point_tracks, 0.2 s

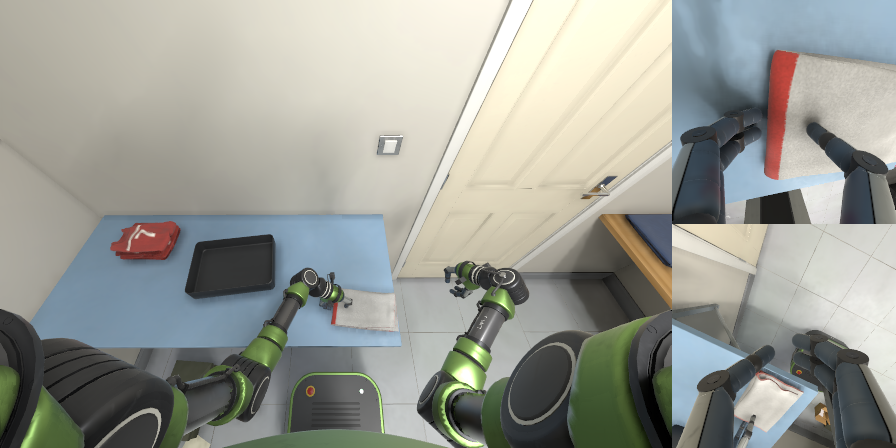R 414 217 878, -5 48 88, 50 77 -39, 19, tips 0 -19 145, 12 17 146, -12 17 147. L 6 322 974, 19 60 78, 98 -3 -21, 49, tips 0 34 145, 12 -32 146, -12 -33 147. Base. Head 0 54. Camera 1820, 0 -59 -81
0: (468.6, 274.0, 0.772)
1: (447.2, 279.1, 0.885)
2: (454.6, 288.6, 0.870)
3: (0.000, -0.019, 0.145)
4: (0.012, 0.017, 0.146)
5: (-0.012, 0.017, 0.147)
10: (330.4, 292.8, 0.881)
11: (345.1, 304.5, 0.967)
12: (328.1, 303.8, 0.981)
13: (0.000, 0.034, 0.145)
14: (0.012, -0.032, 0.146)
15: (-0.012, -0.033, 0.147)
base: (0.000, 0.000, 0.000)
head: (0.001, 0.943)

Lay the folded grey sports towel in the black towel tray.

0: (468.5, 273.9, 0.772)
1: (447.2, 279.1, 0.885)
2: (454.6, 288.5, 0.870)
3: (0.000, -0.019, 0.146)
4: (0.012, 0.017, 0.147)
5: (-0.012, 0.018, 0.147)
10: (330.1, 293.0, 0.882)
11: (343.9, 304.6, 0.969)
12: (329.1, 304.0, 0.982)
13: (0.000, 0.030, 0.146)
14: (0.012, -0.027, 0.146)
15: (-0.012, -0.028, 0.147)
